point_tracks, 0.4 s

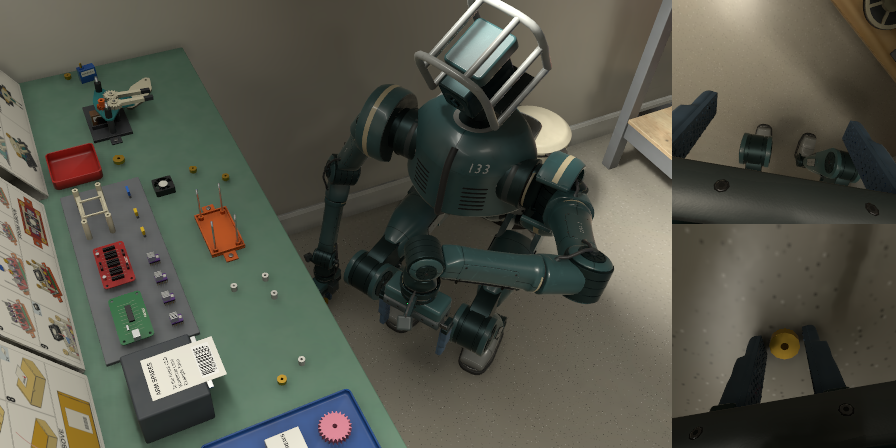R -37 243 2297, -2 69 72, 63 -56 55, 33. L 142 200 1332, -2 69 72, -82 -42 39, 110. Base. Camera 1839, 2 -69 -72
0: (323.7, 275.0, 2.210)
1: (318.1, 303.9, 2.283)
2: (328.5, 293.8, 2.312)
10: (417.7, 290.3, 1.246)
11: (381.6, 314.3, 1.357)
12: (441.9, 347.7, 1.307)
base: (0.000, 0.000, 0.000)

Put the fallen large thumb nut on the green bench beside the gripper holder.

0: (323.9, 275.7, 2.212)
1: (320.3, 302.3, 2.291)
2: (326.5, 296.3, 2.308)
10: (417.7, 290.3, 1.246)
11: (381.6, 314.4, 1.357)
12: (441.9, 347.8, 1.307)
